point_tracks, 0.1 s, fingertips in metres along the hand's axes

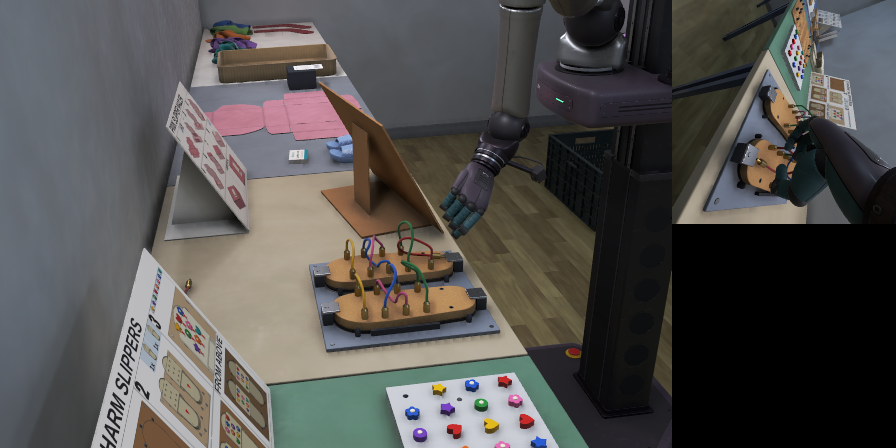R 221 15 1377, -53 72 44, -15 43 -89, 12, tips 17 28 106, 17 66 107, 6 43 75, -10 40 66, -22 39 59. Base. Camera 689, -4 -91 -42
0: (488.3, 184.6, 1.324)
1: (449.5, 227.4, 1.391)
2: (449.3, 234.6, 1.362)
3 thumb: (0.017, 0.028, 0.106)
4 index: (0.017, 0.066, 0.107)
5 middle: (0.006, 0.043, 0.075)
6 ring: (-0.010, 0.040, 0.066)
7 little: (-0.022, 0.039, 0.059)
base: (0.000, 0.000, 0.000)

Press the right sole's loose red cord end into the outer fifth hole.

0: (478.2, 186.0, 1.333)
1: (447.1, 233.5, 1.399)
2: (448.2, 241.0, 1.370)
3 thumb: (0.017, 0.027, 0.106)
6 ring: (-0.010, 0.040, 0.065)
